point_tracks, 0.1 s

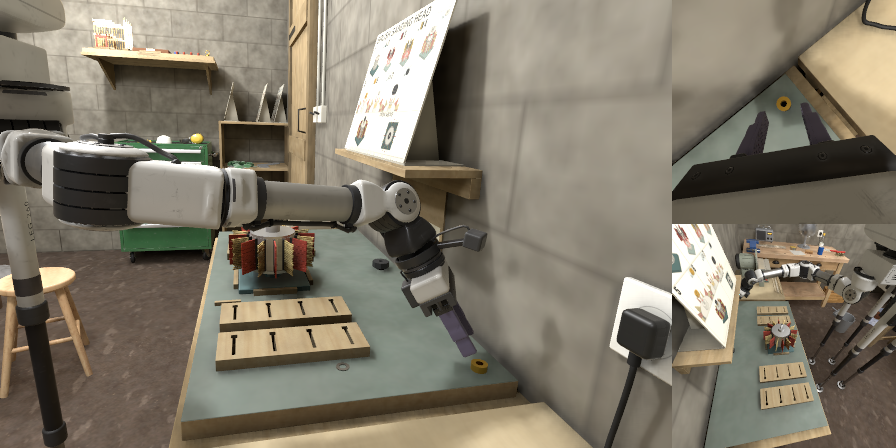R 192 168 600, 50 86 7, -24 22 -94, 46. Base. Camera 377, 3 -97 -24
0: (425.0, 267.1, 0.592)
1: (463.0, 326.0, 0.631)
2: (465.5, 347.7, 0.569)
base: (0.000, 0.000, 0.000)

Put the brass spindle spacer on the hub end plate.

0: (426.2, 268.5, 0.593)
1: (464.3, 326.9, 0.633)
2: (467.0, 348.7, 0.570)
